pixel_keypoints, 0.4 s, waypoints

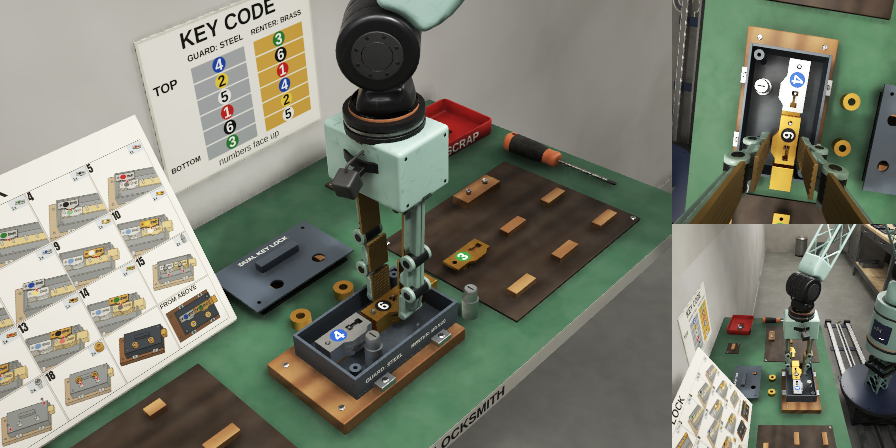R 73 82 1039, 8 80 59, -69 -38 61, 41. Base. Camera 750, -8 -81 -59

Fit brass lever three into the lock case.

R557440488580576487542543490 B500500500
